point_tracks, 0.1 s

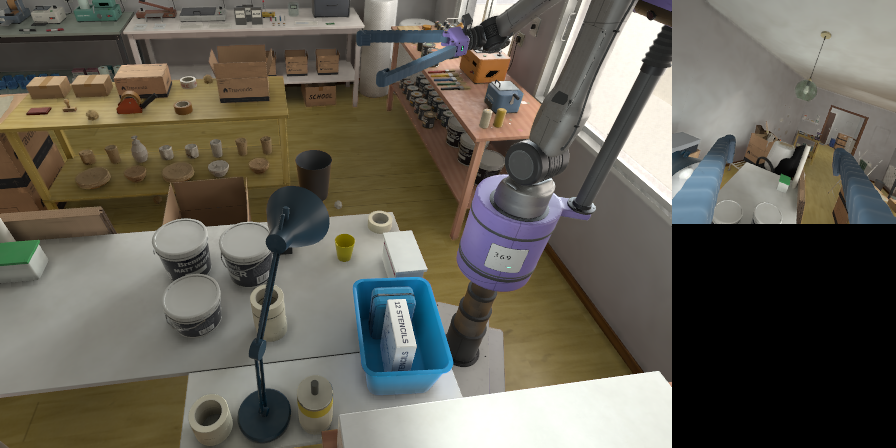R 103 -508 1289, -97 22 -11, -24 -79 56, 190. Camera 2113, 2 -75 -67
0: (406.0, 49.9, 1.302)
1: (379.1, 77.4, 1.230)
2: (359.3, 38.0, 1.347)

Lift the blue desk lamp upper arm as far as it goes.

0: (395.2, 56.0, 1.292)
1: (371.0, 86.4, 1.219)
2: (346.9, 48.1, 1.337)
